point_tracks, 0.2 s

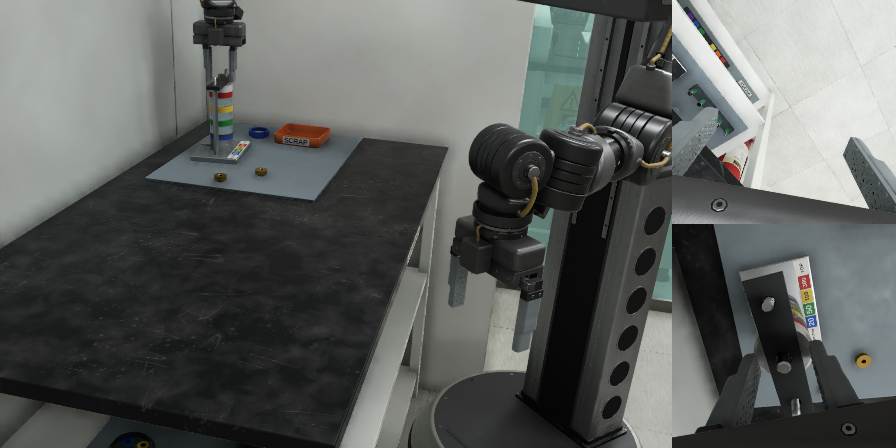R -267 -342 1713, -4 92 40, 99 8 -10, 44. L 191 118 932, -4 92 39, 51 36 -78, 110. Base. Camera 1348, 4 -92 -39
0: (218.5, 21.6, 1.665)
1: (206.3, 74.0, 1.716)
2: (233.1, 75.8, 1.710)
10: (498.9, 229.6, 0.885)
11: (523.3, 341.9, 0.881)
12: (453.7, 294.4, 0.983)
base: (0.000, 0.000, 0.000)

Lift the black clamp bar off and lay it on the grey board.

0: (218.5, 22.9, 1.667)
1: (206.2, 75.1, 1.717)
2: (233.1, 76.9, 1.711)
10: (499.0, 229.7, 0.884)
11: (523.4, 341.9, 0.881)
12: (453.7, 294.5, 0.983)
